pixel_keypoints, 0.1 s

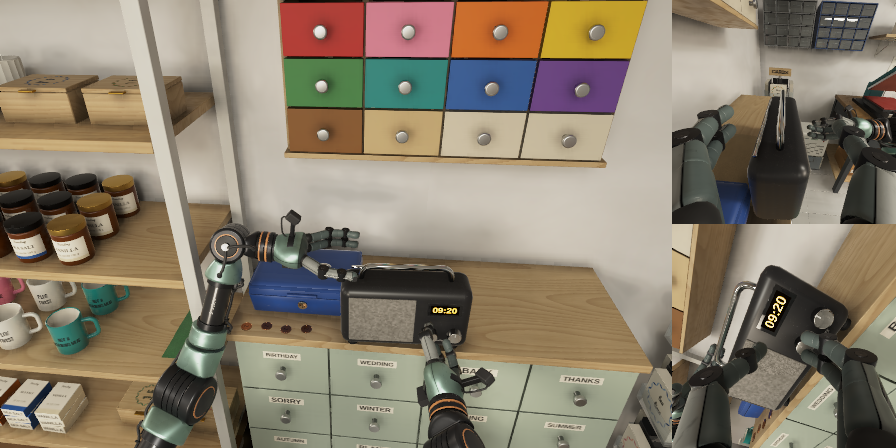R 187 216 865, 7 -50 86, 51 76 40, 37, tips 0 -28 145, 12 27 147, -12 27 147. L 28 63 897, 99 12 -1, -7 50 -86, 109, tips 0 64 146, 12 -63 147, -12 -63 147. Camera 1715, -2 -86 -50

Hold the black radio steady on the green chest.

R605758513589663510604695512t500500500i500500500m500500500 L454547511512590509515531513t500500500i500500500m500500500
